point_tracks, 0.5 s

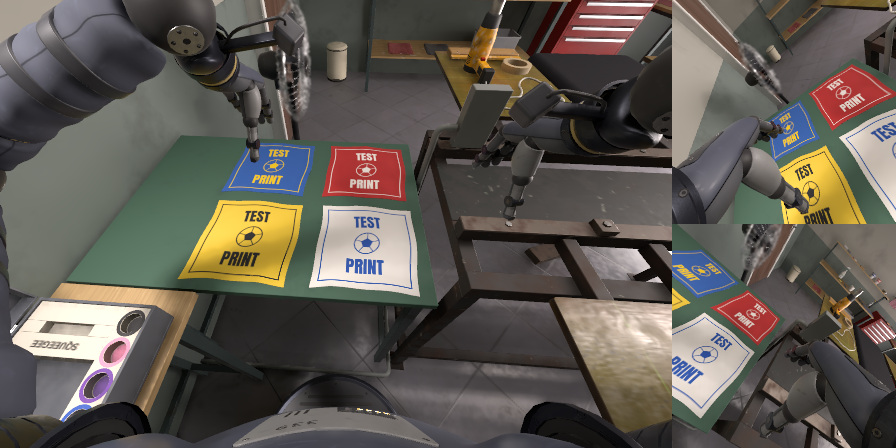R 252 -64 397, 0 62 79, 0 -79 62, 96, tips 15 -12 123, 21 106 124, 4 106 125, -13 107 122, -28 104 102. L -135 -160 445, 0 62 79, 0 79 -62, 96, tips 15 12 123, 21 -106 124, 4 -106 125, -13 -107 122, -28 -104 102. Base. Head 0 52. Camera 559, 0 -61 -79
0: (542.9, 109.6, 0.302)
1: (509.0, 210.6, 0.361)
2: (480.3, 160.1, 0.432)
3: (0.015, -0.012, 0.123)
4: (0.021, 0.106, 0.124)
5: (0.004, 0.106, 0.125)
6: (-0.013, 0.107, 0.122)
7: (-0.028, 0.104, 0.102)
10: (239.5, 56.9, 0.350)
11: (253.2, 153.5, 0.409)
12: (265.3, 116.6, 0.481)
13: (0.015, 0.012, 0.123)
14: (0.021, -0.106, 0.124)
15: (0.004, -0.106, 0.125)
16: (-0.013, -0.107, 0.122)
17: (-0.028, -0.104, 0.102)
base: (0.000, 0.000, 0.000)
head: (0.000, 0.907)

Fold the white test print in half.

0: (545.0, 109.8, 0.299)
1: (510.4, 211.3, 0.358)
2: (481.3, 160.3, 0.430)
10: (238.7, 56.7, 0.348)
11: (252.7, 153.9, 0.407)
12: (265.0, 116.6, 0.478)
base: (0.021, 0.000, -0.001)
head: (-0.003, 0.907)
